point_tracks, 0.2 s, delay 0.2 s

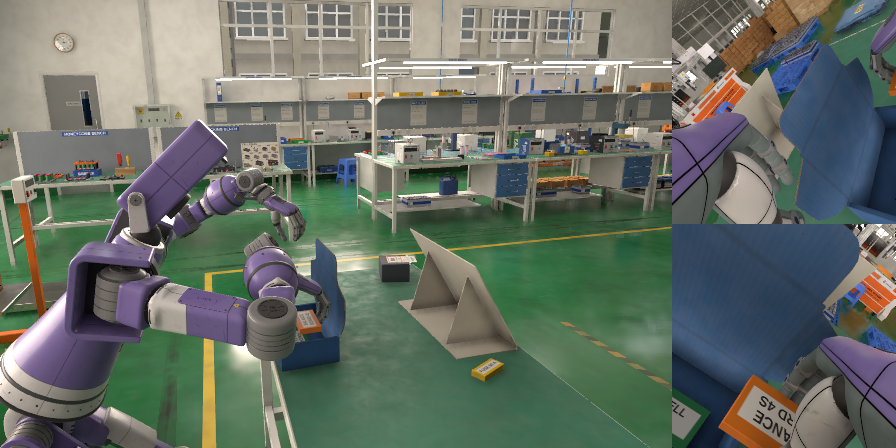R -76 242 1267, 2 97 24, 96 -9 27, 51, tips 16 12 124, 20 78 125, 5 78 126, -12 77 121. L -145 40 1540, 21 95 25, -89 8 44, 25, tips 15 -26 124, 21 -67 125, 4 -67 125, -13 -67 122. Base. Camera 691, -2 -97 -24
0: (304.0, 272.5, 1.239)
1: (292.3, 318.2, 1.258)
2: (318.9, 314.4, 1.277)
3: (0.016, 0.012, 0.124)
4: (0.020, 0.078, 0.125)
5: (0.005, 0.078, 0.126)
6: (-0.012, 0.077, 0.121)
10: (280.1, 199.4, 1.510)
11: (282.9, 236.3, 1.550)
12: (295.2, 235.4, 1.530)
13: (0.015, -0.026, 0.124)
14: (0.021, -0.067, 0.125)
15: (0.004, -0.067, 0.125)
16: (-0.013, -0.067, 0.122)
base: (0.000, 0.000, 0.000)

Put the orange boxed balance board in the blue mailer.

0: (295.4, 264.2, 1.338)
1: (287.3, 306.3, 1.360)
2: (306.9, 303.5, 1.375)
3: (0.016, 0.028, 0.122)
4: (0.020, 0.069, 0.124)
5: (0.005, 0.074, 0.125)
6: (-0.012, 0.075, 0.121)
10: (280.1, 199.4, 1.510)
11: (283.0, 236.3, 1.550)
12: (295.2, 235.4, 1.530)
14: (0.021, -0.068, 0.126)
